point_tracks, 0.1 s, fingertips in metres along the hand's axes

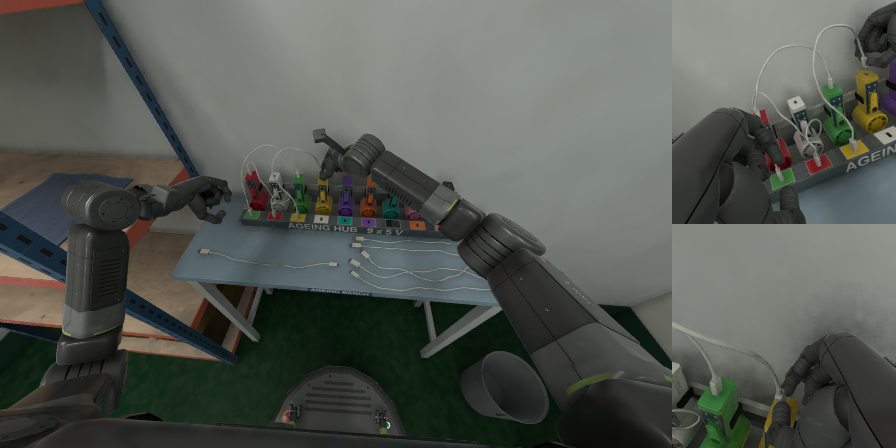R -44 -153 678, -53 43 73, 9 -83 56, 1, tips 18 35 106, 19 57 108, 7 45 62, -10 44 55, -22 42 50. L -265 -37 549, 39 44 81, -8 89 -45, 13, tips 18 -28 107, 18 -67 108, 6 -44 74, -10 -40 67, -21 -39 60. Base. Camera 580, 0 -65 -76
0: (342.4, 145.1, 0.590)
1: (320.0, 174.8, 0.672)
2: (320.9, 169.9, 0.684)
3 thumb: (0.018, 0.035, 0.106)
4 index: (0.019, 0.057, 0.108)
5 middle: (0.007, 0.045, 0.062)
6 ring: (-0.010, 0.044, 0.055)
7 little: (-0.022, 0.042, 0.050)
10: (180.2, 178.3, 0.452)
11: (224.7, 213.7, 0.542)
12: (228.7, 202.3, 0.556)
13 thumb: (0.018, -0.028, 0.107)
14 index: (0.018, -0.067, 0.108)
15 middle: (0.006, -0.044, 0.074)
16 ring: (-0.010, -0.040, 0.067)
17 little: (-0.021, -0.039, 0.060)
base: (0.000, 0.000, 0.000)

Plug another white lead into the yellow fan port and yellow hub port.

0: (343.1, 145.2, 0.590)
1: (320.7, 174.8, 0.672)
2: (321.6, 170.1, 0.684)
3 thumb: (0.020, 0.045, 0.101)
4 index: (0.020, 0.048, 0.104)
6 ring: (-0.010, 0.043, 0.056)
7 little: (-0.022, 0.042, 0.051)
10: (180.7, 177.8, 0.452)
11: (225.2, 213.1, 0.542)
12: (229.1, 201.9, 0.556)
13 thumb: (0.017, -0.027, 0.107)
